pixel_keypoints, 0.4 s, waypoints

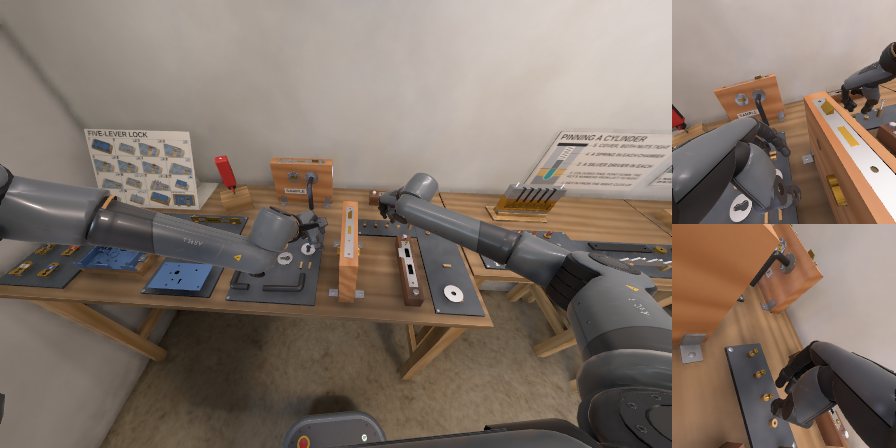R 189 -25 793, 18 62 76, -48 -62 62, 16, tips 17 31 124, 25 63 125, 6 63 125, -13 40 66. L -47 41 639, 38 60 71, 14 72 -68, 25, tips 16 -18 123, 26 -75 125, 6 -44 74, -13 -40 67. Base. Camera 613, 0 -70 -71

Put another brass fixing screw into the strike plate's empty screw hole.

R550449510553490513549483505t500500500i500500500m500500500r500500500 L462480499483531495482509504t500500500i500500500m500500500r500500500 B500500500
